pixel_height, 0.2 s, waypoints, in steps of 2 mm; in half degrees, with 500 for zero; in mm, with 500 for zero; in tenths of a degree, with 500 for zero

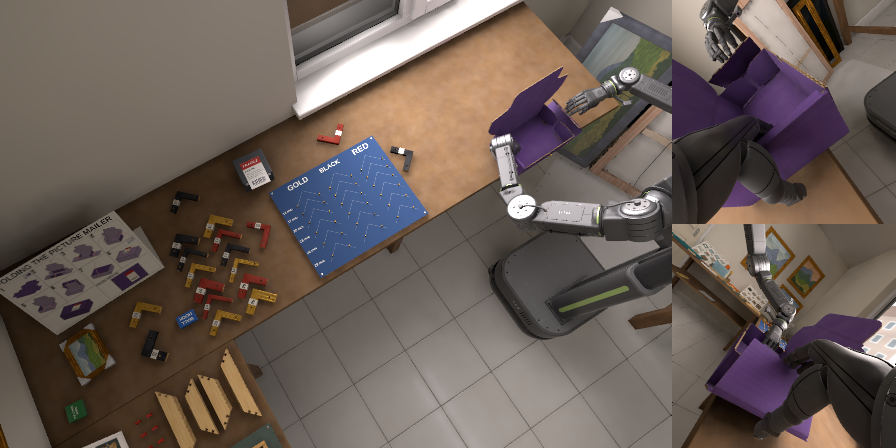R 907 1587 986, -48 85 -20, -79 -52 -33, 80, tips 13 -6 104, 18 87 105, 4 87 105, -10 85 102, -24 86 87. L 651 1667 835, -6 100 -3, -81 -6 -59, 50, tips 13 -8 104, 18 -70 105, 3 -71 105, -11 -71 102, -23 -73 92. Base. Camera 2444, -1 95 32, 100 1 0

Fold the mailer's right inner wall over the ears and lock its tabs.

R571114421493507517489t500508502i500496501m500499500r500498500l500496502 L504159382497500502505t500500500i500489500m500500501r500499500l500500500 B500500500
